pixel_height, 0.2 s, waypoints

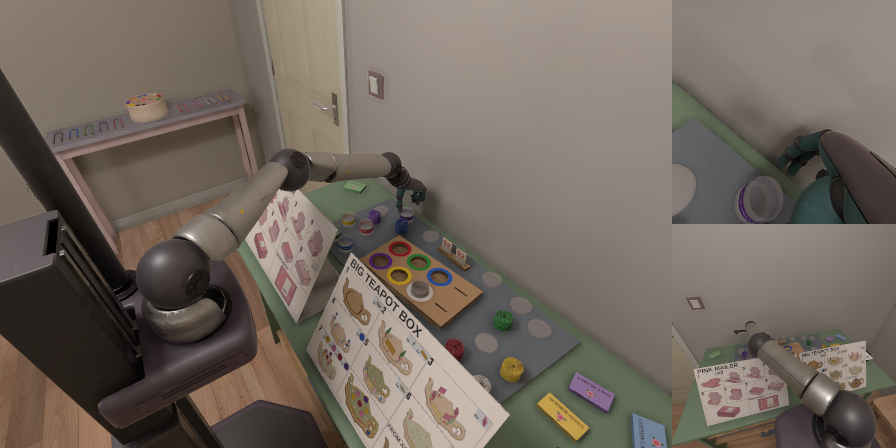R 204 739 1012, 0 100 0, 81 0 59, 60, tips 15 9 125, 24 84 126, 6 84 126, -10 40 66, -21 40 59. Base. Camera 816, -4 62 78, 100 7 0

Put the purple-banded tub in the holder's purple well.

R407204078500500500501t500500500i500500500m500500500l500500500 B500500500
